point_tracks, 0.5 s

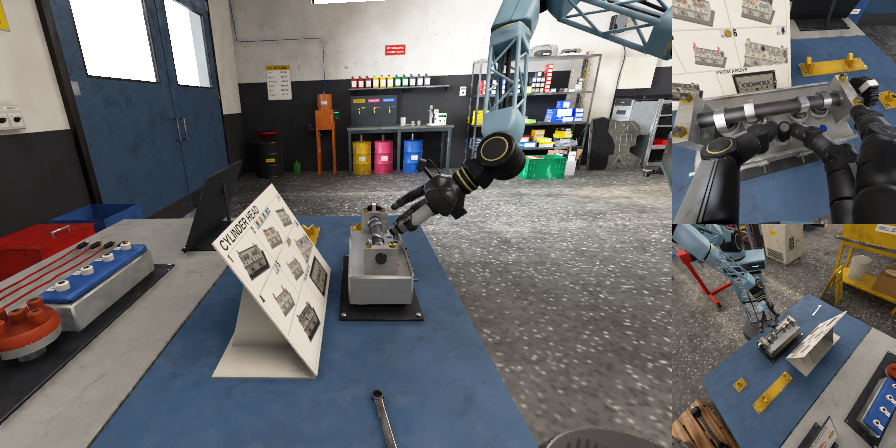R 158 3 871, -71 53 46, 31 -36 88, 11, tips 0 -18 175, 30 95 176, 0 16 177, -30 95 176. Base. Camera 465, -3 -94 -33
0: (438.1, 197.4, 0.815)
1: (396.9, 226.6, 0.857)
2: (398.7, 222.2, 0.884)
3: (0.000, -0.018, 0.175)
4: (0.030, 0.095, 0.176)
5: (0.000, 0.016, 0.177)
6: (-0.030, 0.095, 0.176)
base: (0.000, 0.000, 0.000)

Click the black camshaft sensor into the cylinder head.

0: (437.1, 206.8, 0.824)
1: (396.7, 234.5, 0.870)
2: (397.8, 231.5, 0.888)
3: (0.000, 0.003, 0.165)
5: (0.000, -0.017, 0.160)
